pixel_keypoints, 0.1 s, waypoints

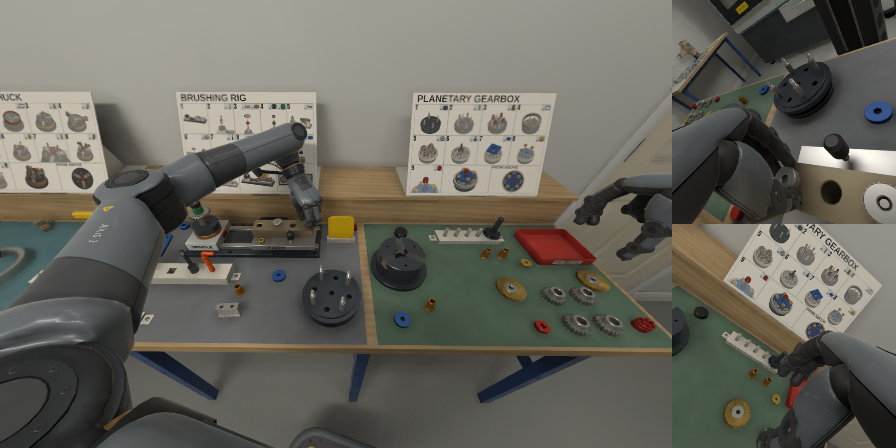R 445 15 367, 0 74 67, 9 -66 74, 62, tips 17 7 124, 27 86 125, 6 86 125, -13 40 67. L -89 -10 677, 1 74 67, -66 -50 56, 20, tips 17 -27 123, 25 -63 125, 6 -65 125, -14 -42 56. Base. Head 15 42. Camera 1401, 0 -74 -67

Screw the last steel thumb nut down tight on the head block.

R842412502790540500750488501t500500500i500500500m500500500r500500500 L466443501468491495473497507t501499500r500501500 B500500500 E501500
